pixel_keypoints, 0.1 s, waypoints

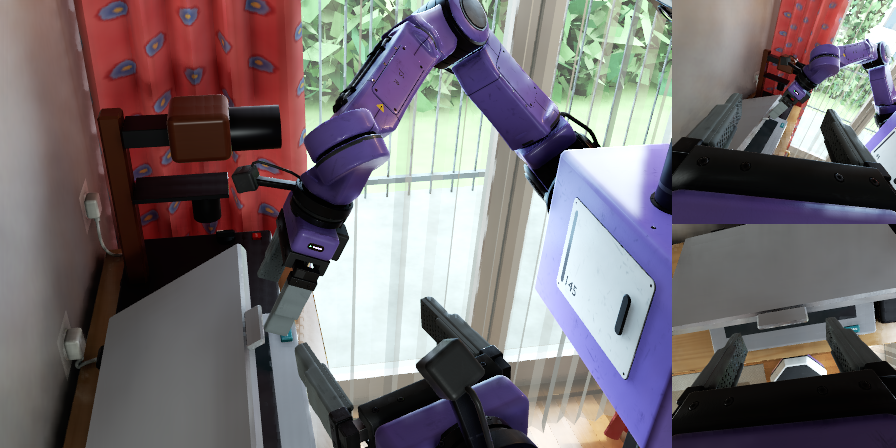R -74 87 831, -41 81 43, -16 -53 83, 94. L 28 88 512, -42 -42 81, 90 -29 31, 94. Camera 770, 1 -85 -53

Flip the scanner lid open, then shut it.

R466529522432692521424603519 L627840500
